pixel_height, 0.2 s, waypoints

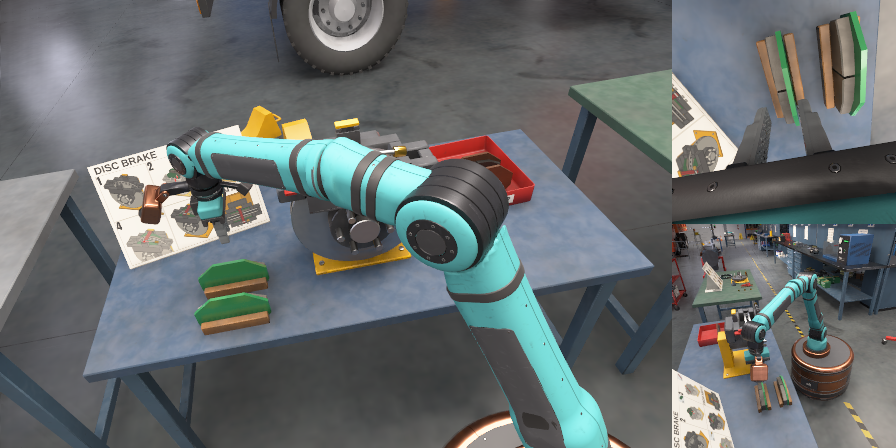R -330 669 741, 1 100 0, 17 0 -99, 30. Base. Camera 861, -6 67 74, 100 10 0

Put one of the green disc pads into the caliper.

R222242163500500500500 B500500500
